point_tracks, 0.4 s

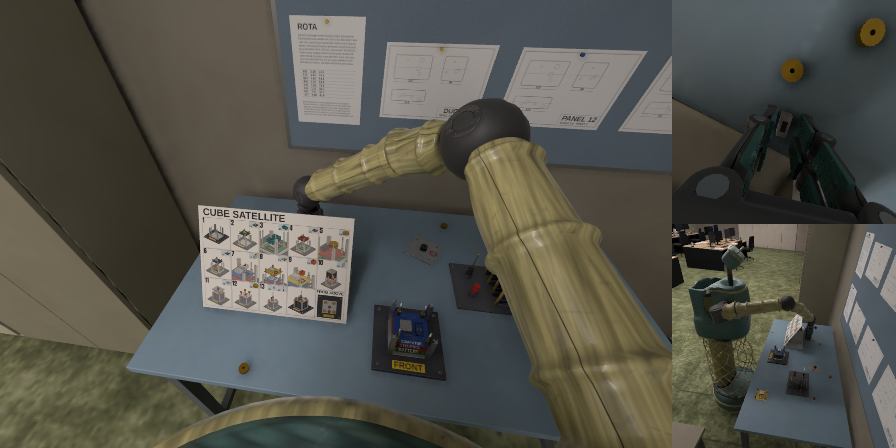R -78 77 950, 0 73 68, 99 -8 9, 26. Base. Camera 749, 0 -73 -68
0: (309.6, 219.4, 0.869)
1: (304.9, 246.6, 0.948)
2: (318.5, 245.5, 0.952)
base: (0.000, 0.000, 0.000)

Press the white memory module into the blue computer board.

0: (310.5, 223.8, 0.878)
1: (305.7, 250.3, 0.958)
2: (319.2, 249.1, 0.962)
base: (0.000, 0.000, -0.001)
